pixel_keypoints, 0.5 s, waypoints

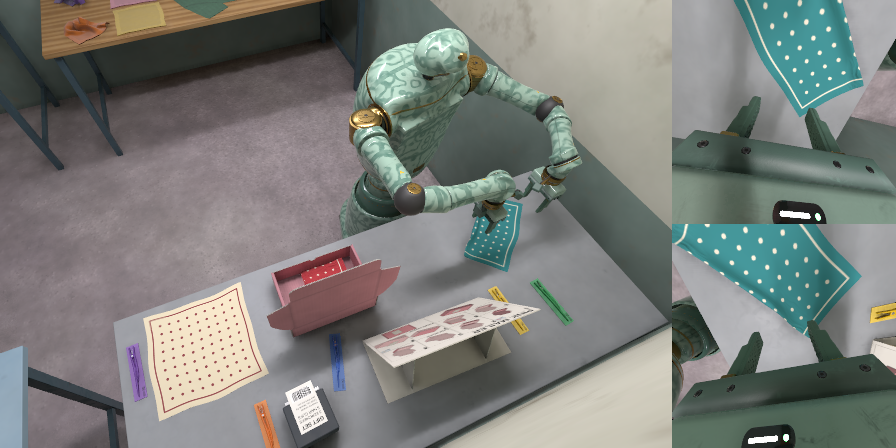R 498 -6 1346, 7 52 85, 42 76 -50, 63. L 696 -79 1397, -8 57 82, -41 -77 50, 63. Base. Camera 2039, 1 -55 -84

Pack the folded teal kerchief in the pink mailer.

R648456536641470534649503528 L708454496687468501696501493 B500500500
